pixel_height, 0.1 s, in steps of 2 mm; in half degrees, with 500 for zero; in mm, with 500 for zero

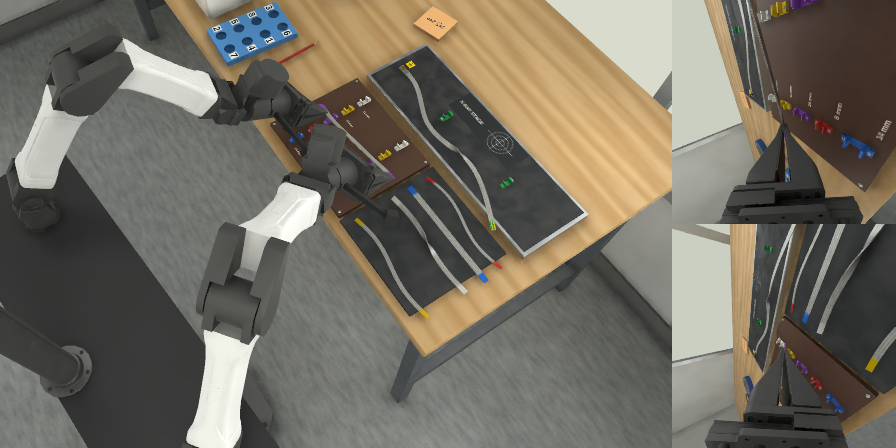R 94 1013 610, 56 60 58, -41 80 -43, 1. L -32 1050 790, 60 58 55, -47 81 -35, 2. Camera 1919, 0 89 45, 100 0 0

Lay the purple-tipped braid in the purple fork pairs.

R378173442502499501499 L315099436499498499499
